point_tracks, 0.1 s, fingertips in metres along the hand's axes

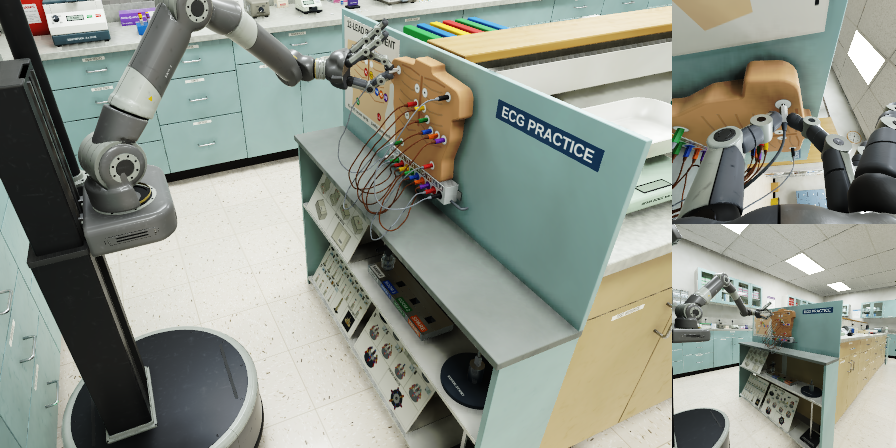R 144 -440 1429, 99 6 -10, -3 -71 -70, 4, tips 0 -14 175, 30 125 156, 0 13 177, -30 121 160. Base. Camera 1580, -2 -83 -56
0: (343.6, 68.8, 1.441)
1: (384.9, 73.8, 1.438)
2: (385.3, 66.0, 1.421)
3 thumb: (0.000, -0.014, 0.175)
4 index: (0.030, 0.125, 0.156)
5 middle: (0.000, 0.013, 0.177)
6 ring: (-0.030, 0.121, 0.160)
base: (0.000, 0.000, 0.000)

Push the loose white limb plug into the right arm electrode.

0: (346.1, 68.5, 1.443)
1: (387.4, 72.9, 1.438)
2: (387.7, 66.5, 1.424)
3 thumb: (0.000, 0.011, 0.162)
4 index: (0.030, 0.127, 0.155)
5 middle: (0.000, -0.027, 0.152)
6 ring: (-0.030, 0.126, 0.155)
